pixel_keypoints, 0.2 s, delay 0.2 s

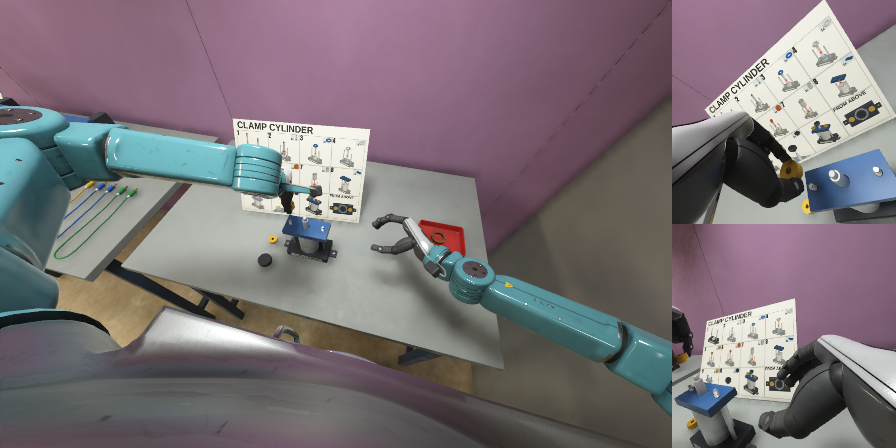R 105 30 570, -83 11 54, 15 -90 41, 46, tips 15 17 125, 21 77 125, 4 77 125. L -118 -50 559, 0 58 81, 14 80 -58, 11, tips 15 -29 124, 16 -64 125, 7 -45 63. Base. Head 14 54. Camera 634, 0 -58 -81

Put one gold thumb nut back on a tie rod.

R589510500539536497541497503t500499500m500500500 L479431500483489506482480495t501486496i502514496m500500500 B500500500
